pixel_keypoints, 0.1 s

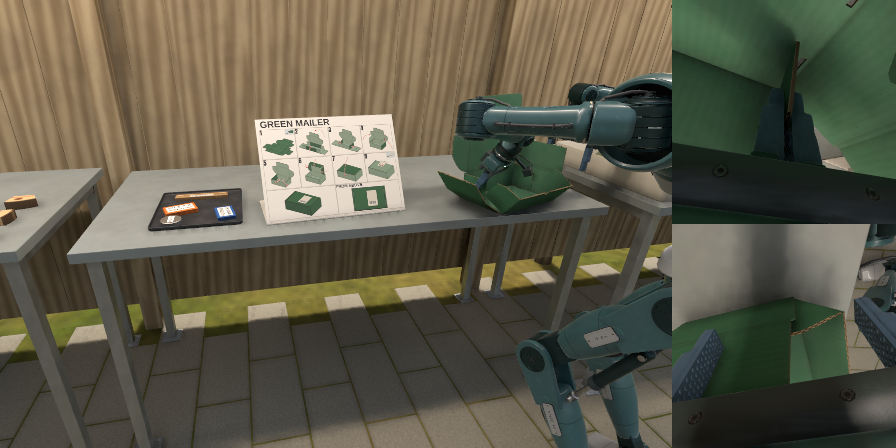R 733 -198 1284, -2 91 42, 48 38 -79, 109. L 454 -120 1284, -35 65 67, -71 28 -65, 3. Base. Camera 475, 1 -91 -42

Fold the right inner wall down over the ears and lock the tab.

R736350501708399501746414501 L661406505636450502641446507 B500500500
